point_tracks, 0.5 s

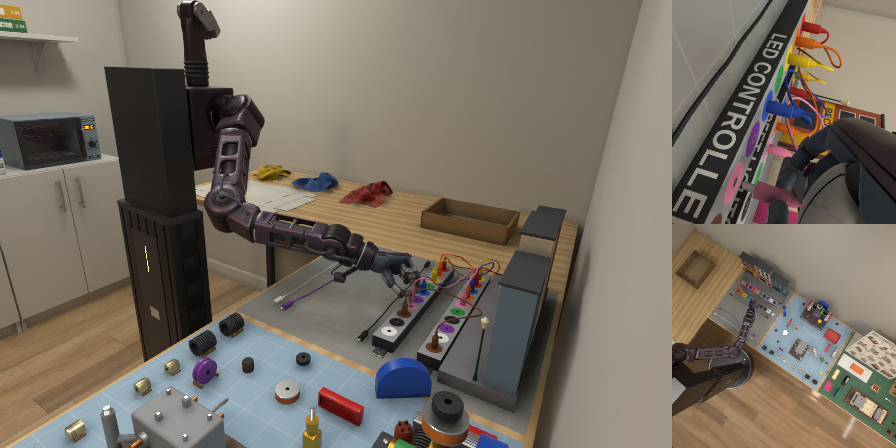R 168 148 857, 55 72 -43, 79 -27 55, 2, tips 15 28 91, 17 47 92, 5 37 53, -8 36 47, -18 35 43. Base. Camera 490, 3 -94 -35
0: (380.6, 250.5, 0.908)
1: (411.2, 295.0, 0.851)
2: (418.1, 291.2, 0.863)
3: (0.015, 0.028, 0.091)
4: (0.017, 0.047, 0.092)
5: (0.005, 0.037, 0.053)
6: (-0.008, 0.036, 0.047)
7: (-0.018, 0.035, 0.043)
base: (0.000, 0.000, 0.000)

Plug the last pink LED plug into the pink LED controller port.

0: (379.0, 254.7, 0.916)
1: (411.5, 296.3, 0.854)
2: (417.9, 292.8, 0.865)
3: (0.016, 0.036, 0.087)
4: (0.017, 0.039, 0.087)
